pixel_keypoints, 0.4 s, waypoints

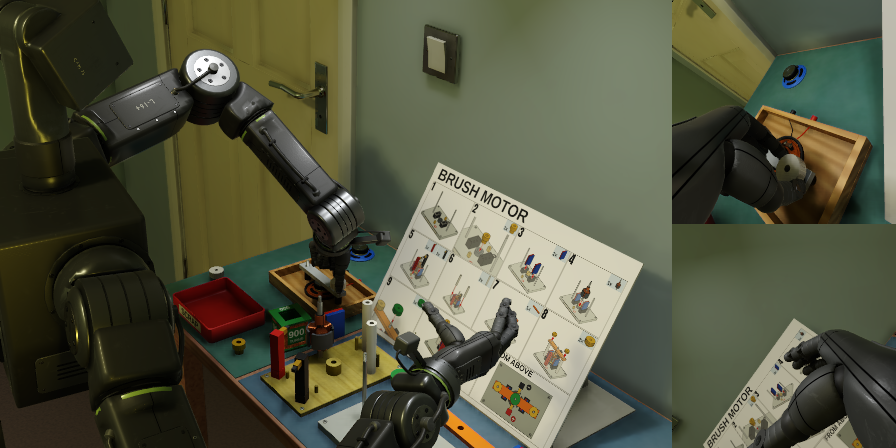R 166 106 1196, -2 -59 81, 100 -1 1, 81, tips 13 -10 103, 18 89 104, 3 90 105, -11 90 102, -24 88 86. L 3 102 1639, 0 89 45, 10 45 -89, 10, tips 13 -24 104, 12 -56 105, 6 -38 52, -9 -35 47, -18 -35 43. Base. Camera 884, 0 -89 -45

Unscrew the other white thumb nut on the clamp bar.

R642725500590624500669622500 L502494500502589503501581497t502490497i502512497m500500500r501501500l500500500 B500500500
